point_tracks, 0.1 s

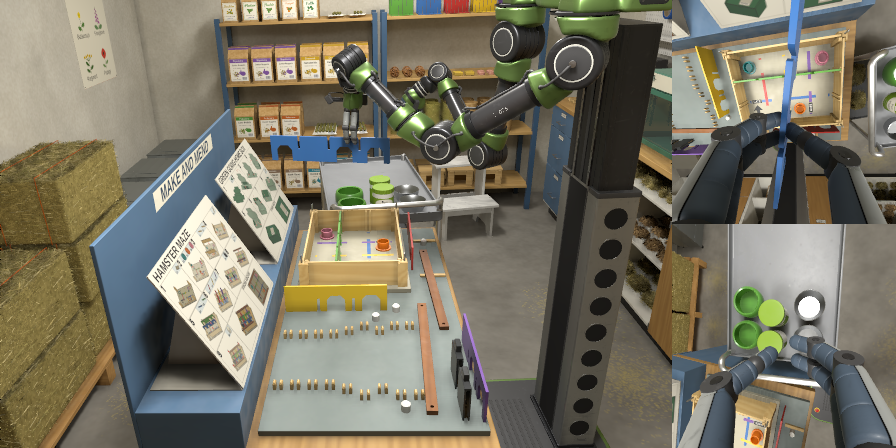R 263 -369 2098, -18 74 64, 97 3 24, 13, tips 0 -16 145, 12 15 147, -12 15 147. L 48 -256 1659, -2 95 32, 25 -30 92, 0, tips 0 8 144, 12 -8 146, -12 -8 146. Base. Camera 1710, -4 -91 -40
0: (412.8, 97.8, 2.020)
1: (400.2, 125.6, 2.094)
2: (408.4, 126.2, 2.102)
3: (0.000, -0.016, 0.145)
4: (0.012, 0.015, 0.147)
5: (-0.012, 0.015, 0.147)
10: (352.5, 96.9, 1.621)
11: (351.8, 137.1, 1.668)
12: (350.3, 138.2, 1.650)
13: (0.000, 0.008, 0.144)
14: (0.012, -0.008, 0.146)
15: (-0.012, -0.008, 0.146)
base: (0.000, 0.000, 0.000)

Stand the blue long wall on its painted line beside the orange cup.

0: (412.8, 97.8, 2.021)
1: (400.2, 125.6, 2.095)
2: (408.3, 126.2, 2.102)
3: (0.000, -0.015, 0.145)
4: (0.012, 0.014, 0.147)
5: (-0.012, 0.014, 0.147)
10: (352.7, 96.7, 1.621)
11: (352.0, 136.9, 1.669)
12: (350.5, 137.9, 1.650)
13: (0.000, -0.021, 0.126)
14: (0.012, 0.021, 0.128)
15: (-0.012, 0.020, 0.129)
base: (-0.008, 0.056, 0.000)
